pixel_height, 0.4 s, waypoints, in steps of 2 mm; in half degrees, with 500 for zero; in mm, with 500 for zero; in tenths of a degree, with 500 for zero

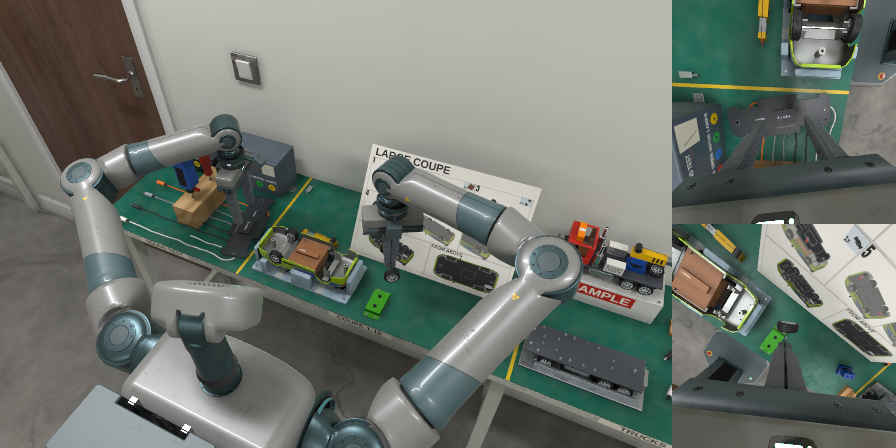R 92 944 785, 0 100 0, 100 0 4, 1. L -293 997 1026, 0 100 0, -26 0 -96, 74. Base. Camera 1880, -3 72 69, 100 4 0

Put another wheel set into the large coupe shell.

R332244465500554501499 L243208442 B500500500
